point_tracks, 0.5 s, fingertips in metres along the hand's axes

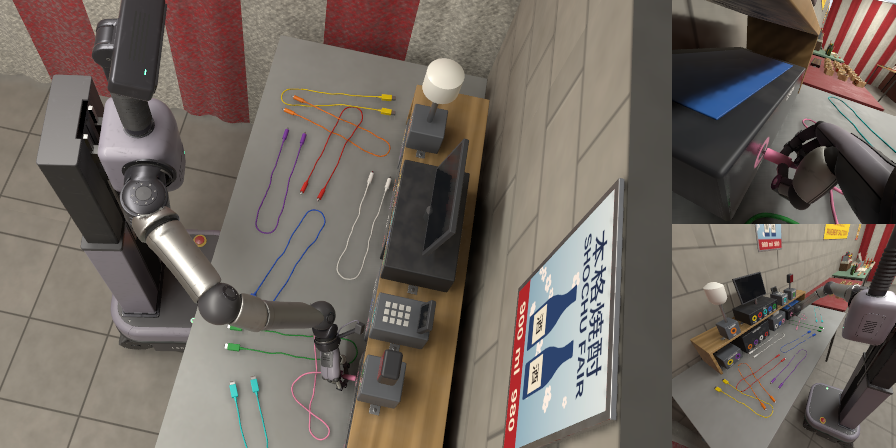R 30 391 1791, 47 48 74, -28 87 -39, 0, tips 10 31 89, 15 48 92, 5 38 53, -8 36 47. Base. Camera 1816, 7 -42 -91
0: (324.1, 360.9, 1.703)
1: (348.0, 373.2, 1.795)
2: (345.8, 380.8, 1.787)
3 thumb: (0.010, 0.031, 0.089)
4 index: (0.015, 0.048, 0.092)
5 middle: (0.005, 0.038, 0.053)
6 ring: (-0.008, 0.036, 0.047)
base: (0.000, 0.000, 0.000)

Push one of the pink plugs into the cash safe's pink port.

0: (328.7, 359.6, 1.707)
1: (352.5, 371.6, 1.799)
2: (350.4, 379.2, 1.792)
3 thumb: (0.019, 0.055, 0.071)
4 index: (0.022, 0.022, 0.069)
